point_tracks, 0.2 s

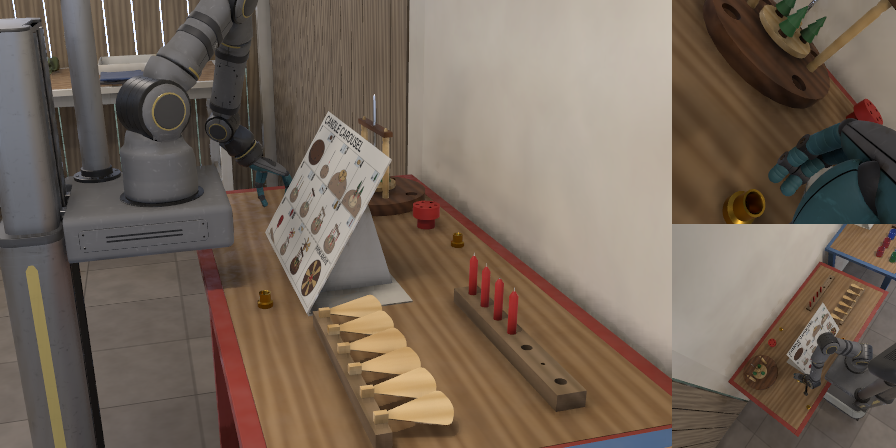R -138 -52 1751, 2 94 34, 97 -10 22, 33, tips 12 17 104, 20 63 105, 6 62 105. Base. Camera 594, -2 -94 -34
0: (271.4, 148.4, 1.710)
1: (262.3, 201.2, 1.745)
2: (285.5, 199.0, 1.756)
3: (0.012, 0.017, 0.104)
4: (0.020, 0.063, 0.105)
5: (0.006, 0.062, 0.105)
base: (0.000, 0.000, 0.000)

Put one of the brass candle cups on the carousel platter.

0: (275.7, 156.2, 1.718)
1: (268.0, 208.4, 1.753)
2: (288.1, 206.5, 1.763)
3: (0.013, 0.023, 0.104)
4: (0.020, 0.059, 0.105)
5: (0.006, 0.059, 0.105)
